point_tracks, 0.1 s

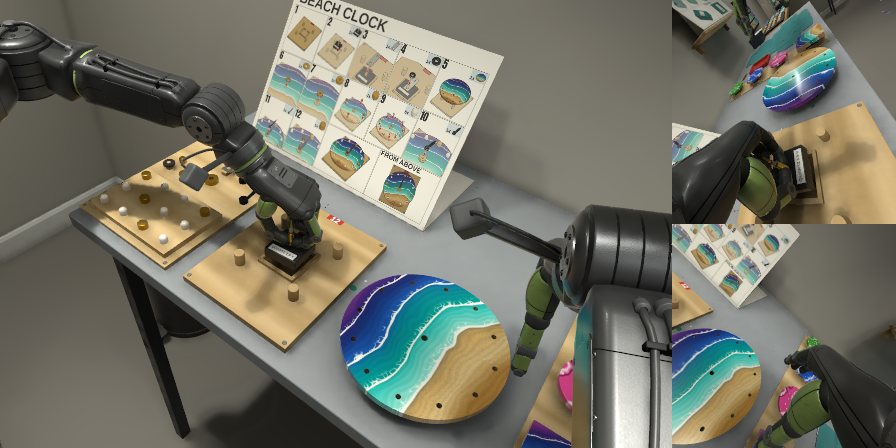R 207 101 521, -6 73 68, 47 -58 67, 96, tips 15 -12 123, 21 106 124, 4 106 125, -13 107 122, -28 104 102. L -64 32 749, 0 75 66, -96 -19 21, 0, tips 19 -36 106, 19 -53 108, 6 -45 63, -10 -43 56, -22 -42 51. Base. Camera 571, 6 -73 -68
0: (577.3, 237.5, 0.440)
1: (520.3, 361.8, 0.482)
2: (542.9, 283.1, 0.560)
3: (0.015, -0.012, 0.123)
4: (0.021, 0.106, 0.124)
5: (0.004, 0.106, 0.125)
6: (-0.013, 0.107, 0.122)
7: (-0.028, 0.104, 0.102)
10: (287.5, 179.8, 0.669)
11: (286.1, 242.8, 0.751)
12: (298.6, 245.4, 0.746)
13: (0.019, -0.036, 0.106)
14: (0.019, -0.053, 0.108)
15: (0.006, -0.045, 0.063)
16: (-0.010, -0.043, 0.056)
17: (-0.022, -0.042, 0.051)
base: (0.000, 0.000, 0.000)

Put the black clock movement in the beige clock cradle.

0: (577.1, 237.3, 0.440)
1: (520.1, 361.6, 0.482)
2: (542.8, 283.0, 0.560)
10: (286.7, 179.4, 0.669)
11: (285.4, 242.3, 0.751)
12: (297.9, 244.9, 0.747)
13: (0.020, -0.043, 0.103)
14: (0.020, -0.046, 0.104)
15: (0.006, -0.044, 0.063)
17: (-0.021, -0.042, 0.051)
